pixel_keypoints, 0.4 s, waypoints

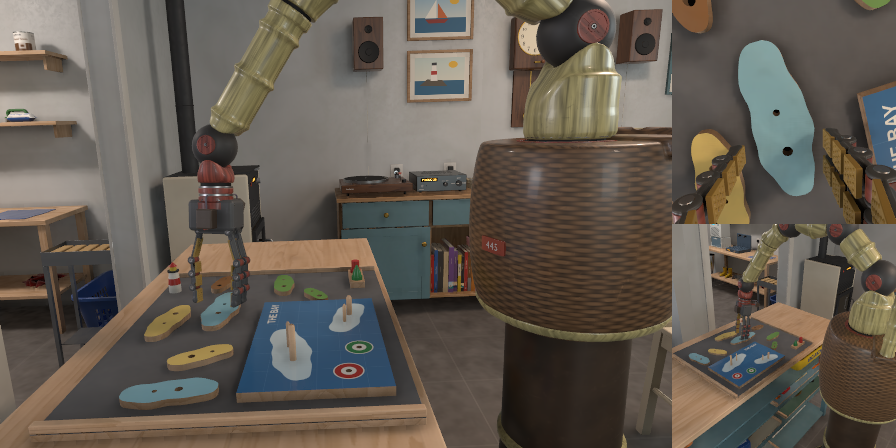R -225 132 907, 0 100 8, 97 2 -26, 73. Base. Camera 368, -3 -98 -21

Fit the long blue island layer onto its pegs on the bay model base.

R382525505361615505405620505
